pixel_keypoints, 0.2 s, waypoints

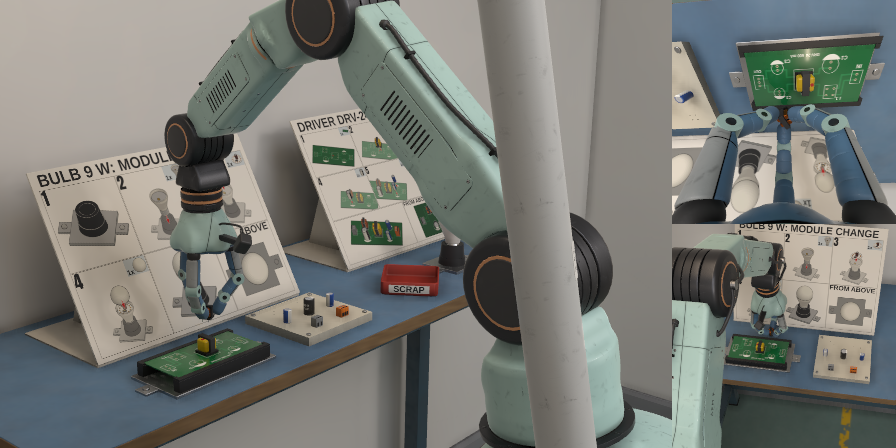R -190 120 1507, 1 96 27, -97 8 -25, 13, tips 0 -15 146, 12 7 146, -13 7 147. Camera 607, 0 -96 -27

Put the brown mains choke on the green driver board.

R345522473356641470341641476t500509496i490494495m511493494
